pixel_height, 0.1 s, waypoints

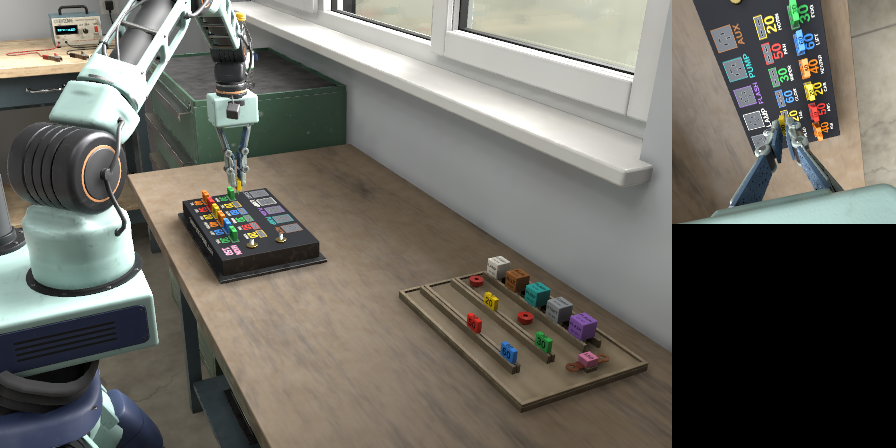R -215 533 1424, 0 100 -1, -91 0 -42, 8. Base. Camera 645, 0 41 91, 100 0 0

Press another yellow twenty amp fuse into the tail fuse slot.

R234182097501500500492 B500500500
